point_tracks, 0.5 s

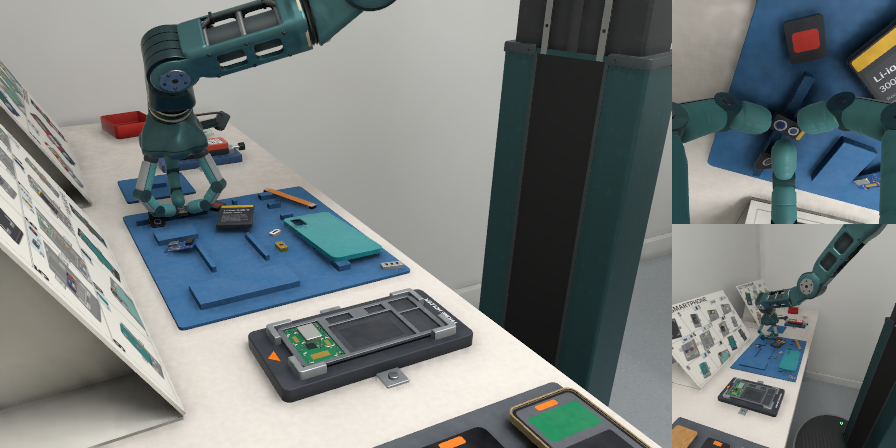R -229 -18 933, 0 92 40, 36 37 -86, 22, tips 0 -19 137, 17 10 136, -17 10 136. Base. Camera 369, 0 -92 -40
0: (171.5, 131.8, 0.885)
1: (178.1, 206.1, 0.951)
2: (182.2, 216.1, 0.915)
3: (0.000, -0.019, 0.137)
4: (0.017, 0.010, 0.136)
5: (-0.017, 0.010, 0.136)
base: (0.000, 0.000, 0.000)

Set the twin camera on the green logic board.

0: (172.3, 132.5, 0.885)
1: (179.2, 207.8, 0.947)
2: (182.4, 215.6, 0.919)
3: (0.000, -0.014, 0.137)
4: (0.013, 0.008, 0.136)
5: (-0.013, 0.008, 0.136)
base: (0.000, 0.000, -0.001)
